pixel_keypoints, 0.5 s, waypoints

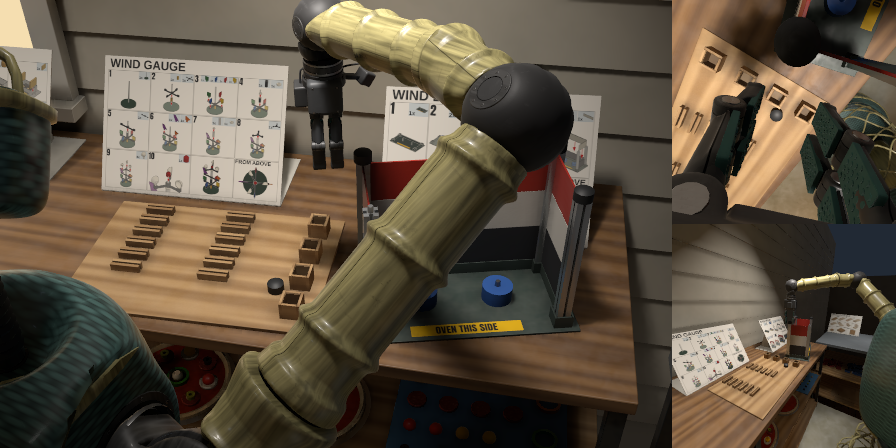R -15 -125 1377, 4 79 61, 5 60 -79, 44. Base. Camera 1040, -3 -79 -61

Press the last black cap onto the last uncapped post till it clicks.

R440434567446499562445531564 B500500500
